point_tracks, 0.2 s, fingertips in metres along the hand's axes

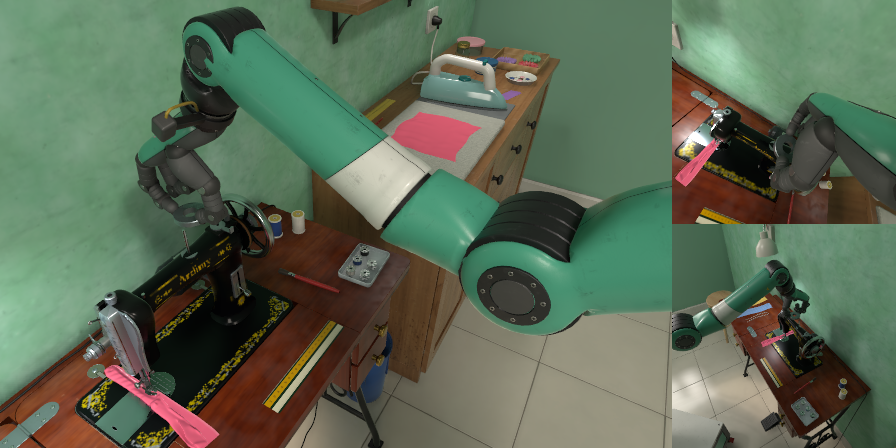R -209 -10 667, 10 82 56, -85 -22 48, 25, tips 24 26 134, 25 88 135, 9 56 79. Camera 1437, 0 -79 -61
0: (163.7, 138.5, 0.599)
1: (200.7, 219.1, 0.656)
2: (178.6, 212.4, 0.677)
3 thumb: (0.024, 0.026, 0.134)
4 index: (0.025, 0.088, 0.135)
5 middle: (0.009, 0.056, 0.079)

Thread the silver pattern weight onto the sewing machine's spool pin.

0: (153.3, 142.6, 0.616)
1: (186.5, 219.6, 0.676)
2: (172.5, 215.3, 0.691)
3 thumb: (0.025, 0.035, 0.131)
4 index: (0.026, 0.081, 0.132)
